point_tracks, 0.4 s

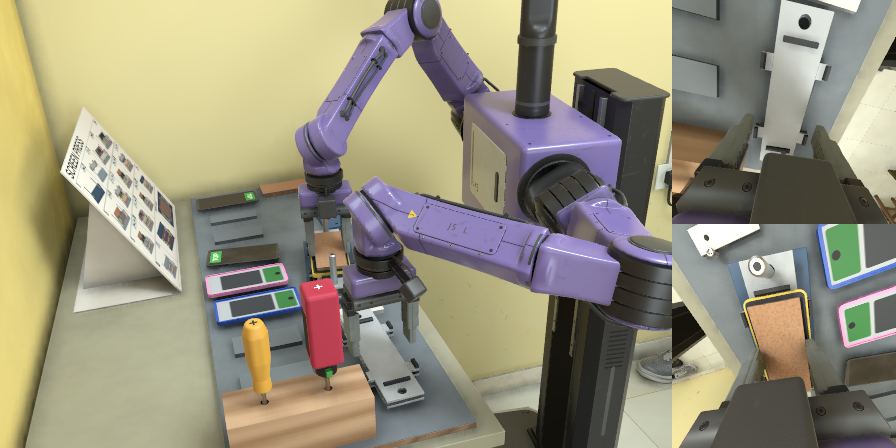R -13 41 1243, 6 89 45, -99 9 -6, 55. L 68 169 976, 6 89 45, 95 -18 23, 77. Base. Camera 662, -6 -89 -45
0: (323.7, 186.4, 1.189)
1: (347.7, 242.9, 1.245)
2: (308.2, 246.7, 1.241)
10: (378.0, 267.3, 0.923)
11: (411.3, 329.9, 0.987)
12: (349.5, 344.7, 0.965)
base: (0.000, 0.000, 0.000)

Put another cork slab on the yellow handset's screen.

0: (323.9, 187.8, 1.191)
1: (346.8, 244.3, 1.247)
2: (309.4, 247.9, 1.243)
10: (378.9, 284.6, 0.936)
11: (411.5, 345.2, 1.001)
12: (350.6, 360.1, 0.978)
